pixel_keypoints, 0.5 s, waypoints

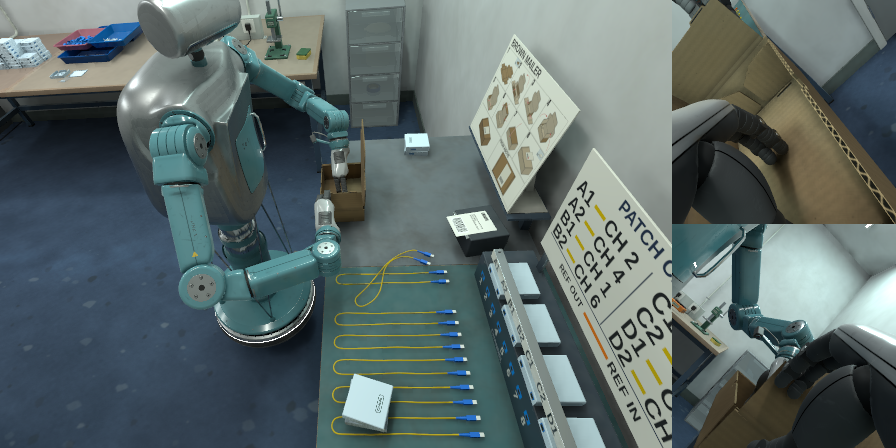R -31 -34 1029, 5 -6 100, -5 -100 -6, 52, tips 15 13 124, 21 80 125, 4 81 125. L 20 -121 1210, 14 68 72, -7 -72 69, 80, tips 15 1 124, 21 -94 125, 4 -94 125. Base. Camera 1621, -7 -68 -73

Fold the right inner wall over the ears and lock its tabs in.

R485461542490486535489446540t500500500i500500500m500500500 L500407506504435503506462509t501498500i500501500m500501500 B500500500
